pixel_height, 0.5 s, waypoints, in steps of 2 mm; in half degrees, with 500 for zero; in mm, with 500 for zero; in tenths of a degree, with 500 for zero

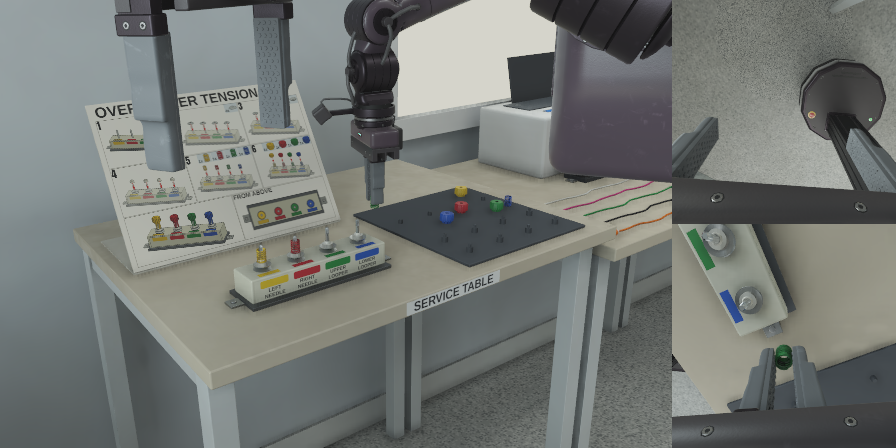R 55 346 1086, 0 100 0, -28 0 96, 14. L -72 87 422, 0 100 0, 44 0 90, 110. Base. Camera 1308, -1 34 94, 100 3 0

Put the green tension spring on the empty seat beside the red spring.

R329206483500500500486 L224128610500500500500
